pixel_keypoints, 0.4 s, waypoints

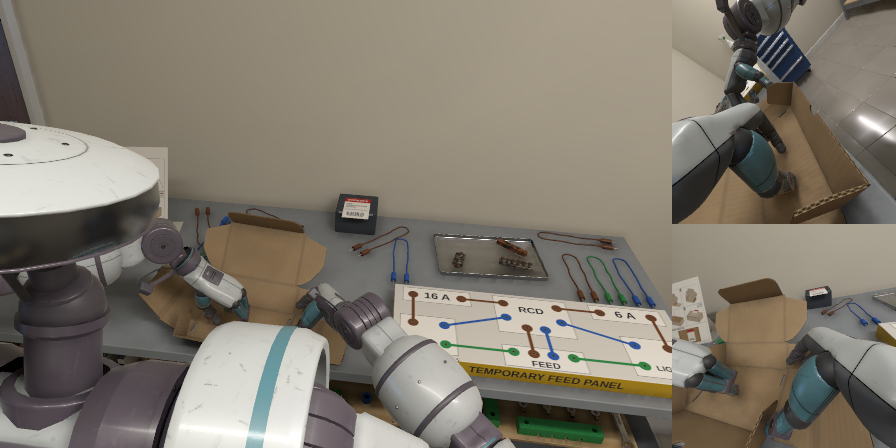R -93 216 1173, -70 50 51, 23 -51 83, 70, tips 20 -3 153, 21 119 155, 9 54 93. L -245 221 1203, 2 72 70, -98 -12 16, 22, tips 20 -28 153, 22 -86 154, 8 -54 91. Base. Camera 1711, 3 -85 -53

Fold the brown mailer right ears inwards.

R491609506449663508460625503t503501501i500500500m500500500 L384601509388650507398652509t501494499i500503500m500500494 B500500500
